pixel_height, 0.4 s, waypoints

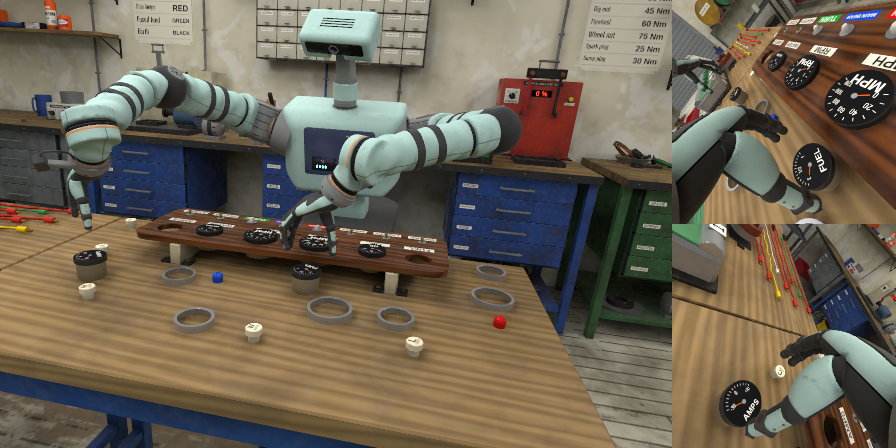R -458 271 801, 0 100 0, -61 0 79, 75, tips 13 -5 104, 20 83 105, 5 83 105. L -31 299 788, 1 100 1, 96 -1 -28, 74, tips 13 4 104, 20 -83 106, 5 -82 105. Base. Camera 390, 2 30 95, 100 -6 0

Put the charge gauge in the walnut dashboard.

R083216120500500500499t500500500i500499500m500500500 L306251081499498502499t500500500i500501500m500500500 B500500500
